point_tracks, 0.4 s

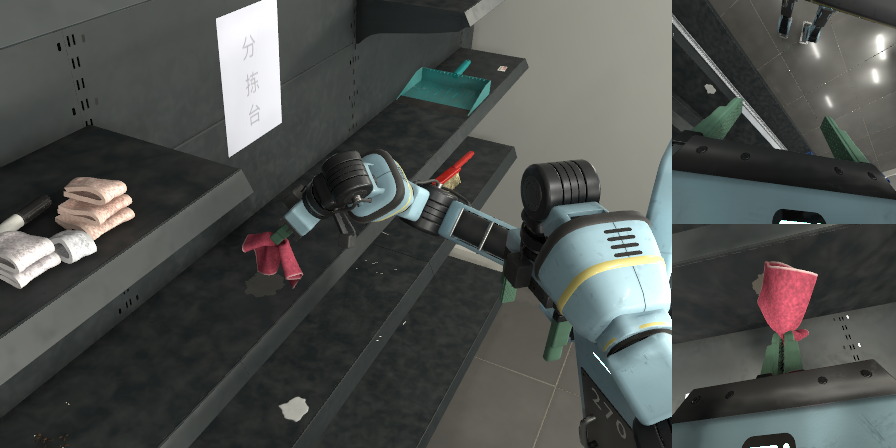R -105 21 1211, -59 47 66, -44 49 -75, 4. L 264 133 892, -1 83 55, 27 53 -80, 110. Camera 1949, 1 -83 -55
0: (315.6, 203.0, 1.132)
1: (281.8, 231.1, 1.220)
2: (275.2, 237.7, 1.202)
10: (544.5, 249.1, 0.826)
11: (553.8, 353.2, 0.840)
12: (505.3, 290.9, 0.945)

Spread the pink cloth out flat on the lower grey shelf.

0: (315.6, 203.0, 1.132)
1: (281.6, 231.2, 1.219)
2: (275.4, 237.5, 1.202)
10: (544.6, 249.1, 0.826)
11: (553.7, 353.1, 0.840)
12: (505.3, 290.9, 0.945)
